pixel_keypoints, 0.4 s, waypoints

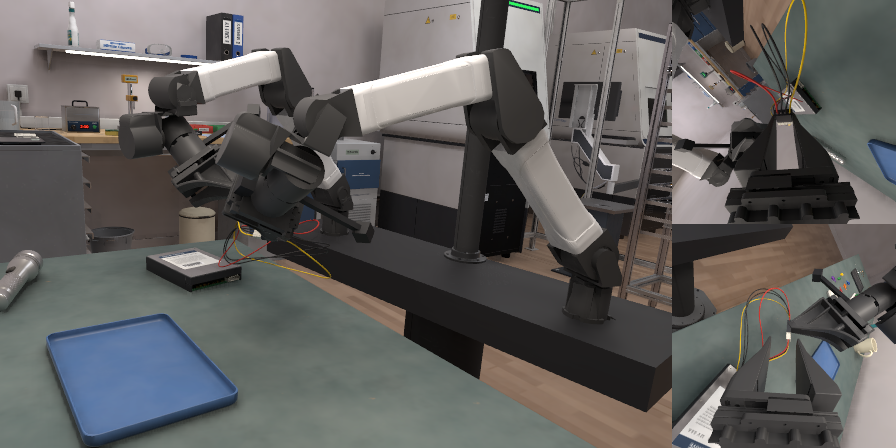R -138 -57 851, 60 72 -36, -13 -36 -92, 34. L -94 10 794, -48 31 82, -21 87 -45, 22. Camera 312, 6 -97 -23

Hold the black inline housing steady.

R377374500419456500410435500 L468462515435507526441479516
